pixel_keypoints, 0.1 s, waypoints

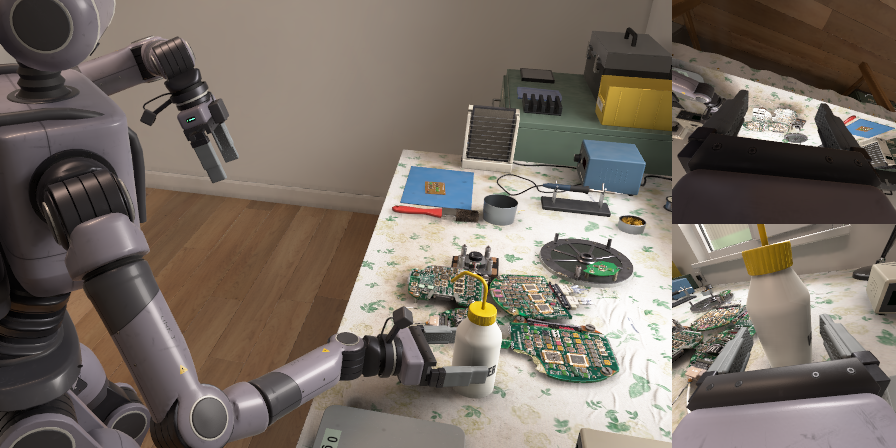R 218 216 1075, 98 3 21, 18 45 -88, 94. L -210 -112 1212, 36 85 39, 8 -44 89, 94. Camera 743, 3 -89 -46

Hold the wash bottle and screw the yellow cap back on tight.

R531688486591656486613721485 L360322500394394500380427500
